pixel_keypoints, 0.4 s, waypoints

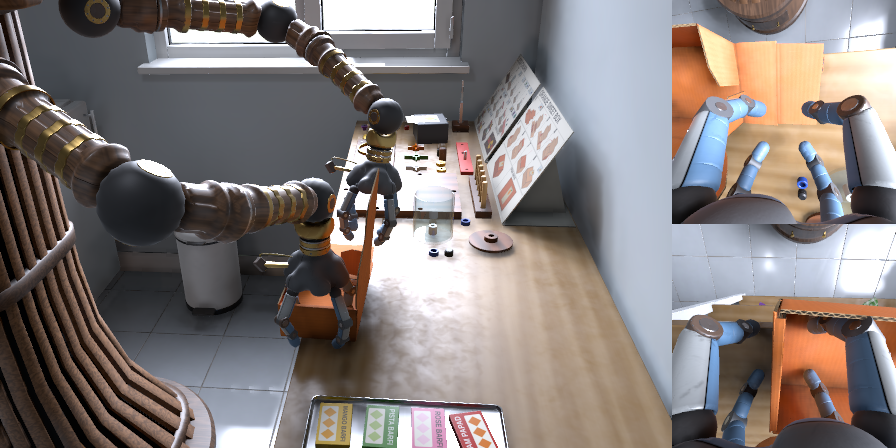R -36 209 1303, 2 90 44, 77 -30 57, 97, tips 0 -59 179, 59 -3 179, 0 58 179, -59 0 179. L 73 18 1558, -14 93 33, -57 -35 74, 75, tips 0 48 179, 47 0 179, 0 -47 179, -47 0 179. Base. Camera 799, -3 -89 -45

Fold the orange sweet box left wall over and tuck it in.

R480581504457676499505642504t500500500i502501501m499507502r500500500 L535467512514524514539547512t500503500i504500500m500497500r496500500 B500500500
